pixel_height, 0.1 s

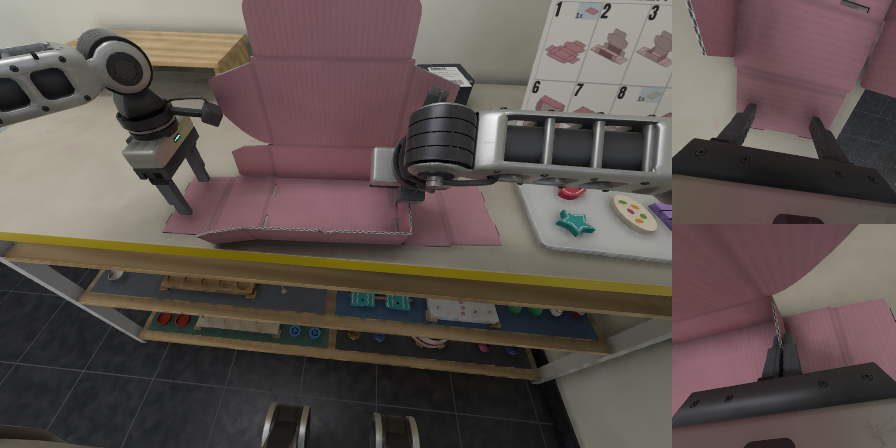R 108 316 361, 4 78 62, 100 0 -6, 2. L -253 335 358, 5 100 0, -5 0 -100, 75. Base. Head 5 50. Camera 362, 0 76 64, 100 0 0

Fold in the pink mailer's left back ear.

R396184038500500499498 L194182032500500489490 B500500500 E501499
